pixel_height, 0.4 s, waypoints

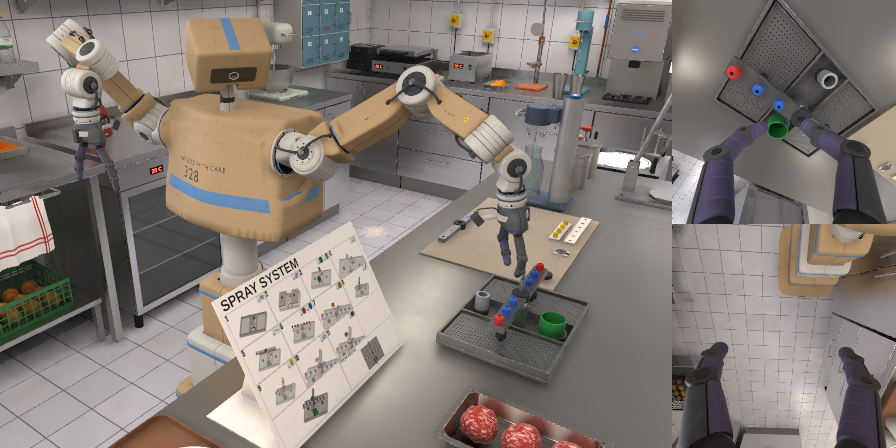R -587 485 1372, 0 100 0, 83 0 -56, 126, tips 0 -74 146, 0 74 147. L 391 588 1132, 14 99 0, -13 1 99, 38, tips 0 28 146, 0 -27 147. Base. Camera 774, 0 40 92, 100 -1 0

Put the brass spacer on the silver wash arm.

R096179289 L514257196501523499499i500500500 B500500500
